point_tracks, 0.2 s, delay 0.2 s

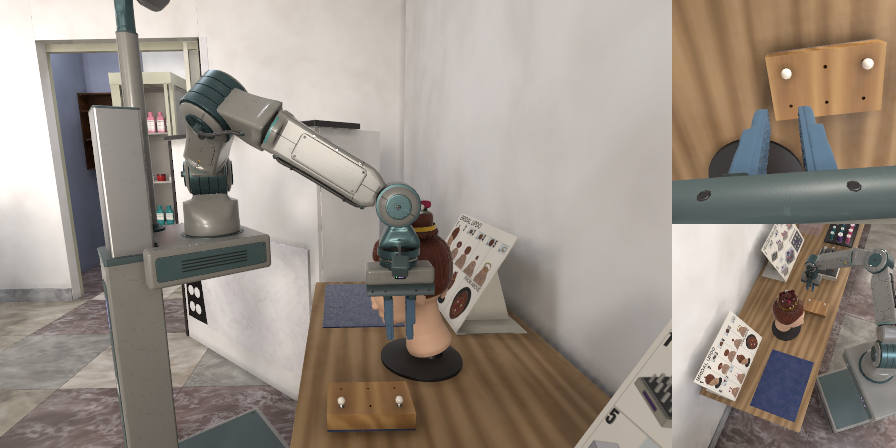R 111 187 655, 5 98 18, -100 4 5, 22. Camera 1183, -2 -98 -18
0: (397.6, 263.7, 0.634)
1: (411.0, 329.9, 0.654)
2: (386.6, 330.4, 0.656)

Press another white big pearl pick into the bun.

0: (397.1, 314.0, 0.650)
1: (410.4, 378.1, 0.667)
2: (386.5, 376.8, 0.675)
